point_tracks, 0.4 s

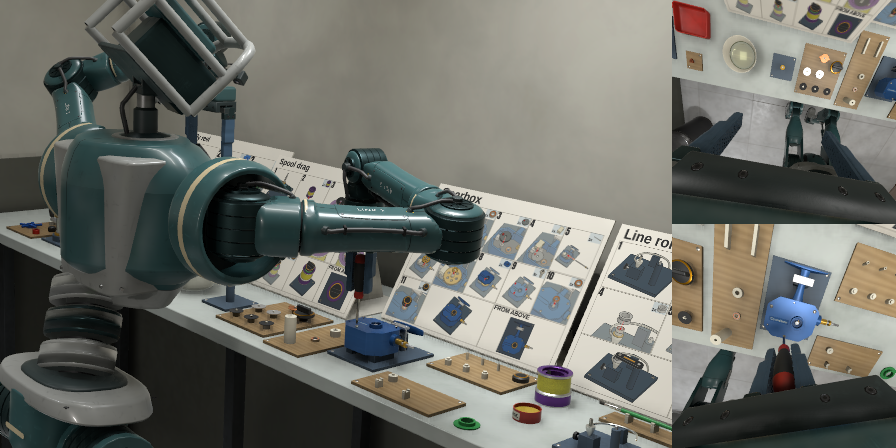R 41 106 1854, -5 98 21, 93 12 -34, 20. L -245 -148 2056, -5 98 20, 64 19 -74, 110. Base. Camera 1416, 5 -98 -20
0: (362.3, 216.2, 1.829)
1: (347.6, 282.1, 1.861)
2: (369.4, 285.4, 1.847)
10: (209.4, 83.8, 2.032)
11: (226.9, 150.9, 2.008)
12: (189.4, 141.9, 2.104)
base: (0.000, 0.000, 0.000)

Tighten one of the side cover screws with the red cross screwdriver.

0: (362.0, 217.3, 1.830)
1: (354.5, 283.4, 1.862)
2: (362.4, 286.1, 1.847)
10: (209.3, 83.8, 2.032)
11: (226.9, 150.9, 2.008)
12: (189.4, 141.9, 2.104)
